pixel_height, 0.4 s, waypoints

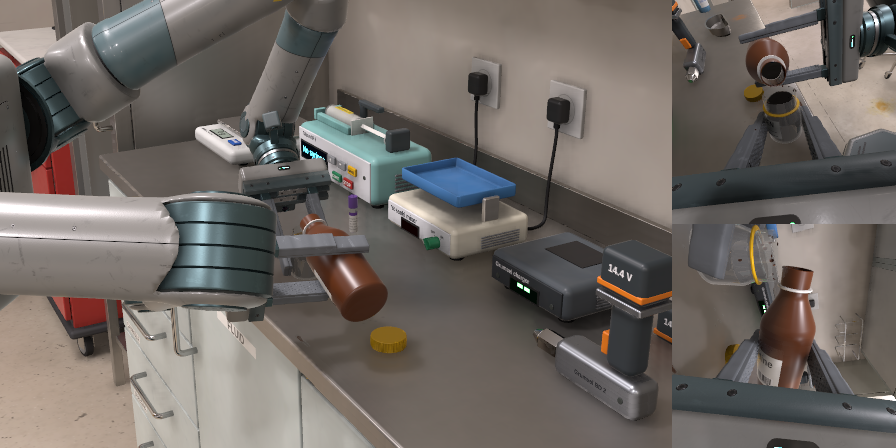R 15 507 1135, 96 6 27, 15 -94 -30, 63. L -49 540 1226, 25 54 -81, -96 2 -28, 49. Camera 613, -1 37 93, 100 2 0

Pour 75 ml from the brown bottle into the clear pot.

R353265107500500500494 L306260074500500500491
